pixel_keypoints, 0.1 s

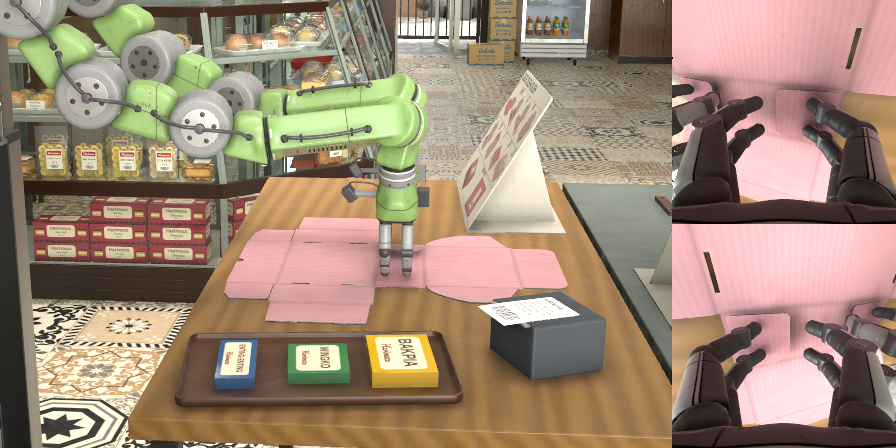R 102 57 1809, 2 86 51, 7 -51 86, 48, tips 18 -32 146, 18 32 146, -18 32 146, -18 -31 147. L 110 27 1925, -2 100 1, 6 0 100, 47, tips 18 32 147, 18 -32 147, -18 -32 147, -18 32 146. Base. Camera 571, 0 -96 -27

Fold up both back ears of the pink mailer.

R559435483557546483558512486t500500500i500500500m500500500r500500500 L560394507559492508558492506t500500501i500500500m500500500r500499500 B500500500
